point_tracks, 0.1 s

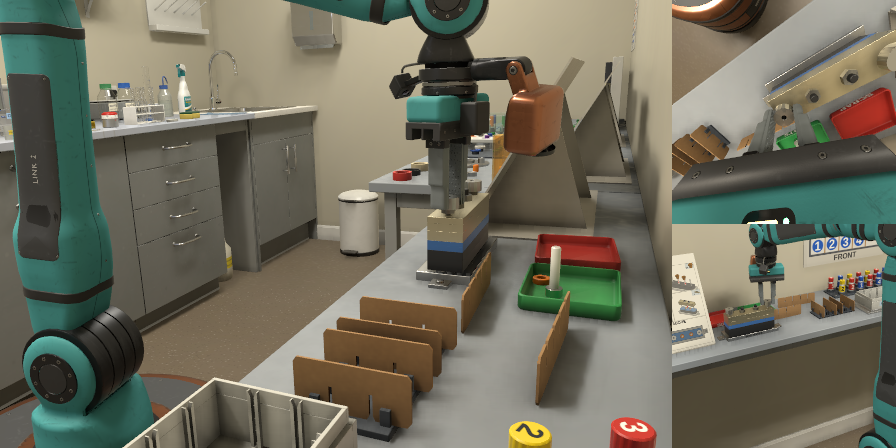R 136 -33 701, 3 97 24, 67 -20 71, 26. Camera 244, -4 -97 -24
0: (448.2, 94.7, 0.672)
1: (436.6, 198.9, 0.684)
2: (456.8, 192.5, 0.717)

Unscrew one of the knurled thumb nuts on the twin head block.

0: (448.2, 95.3, 0.671)
1: (449.7, 199.6, 0.681)
2: (445.3, 193.0, 0.720)
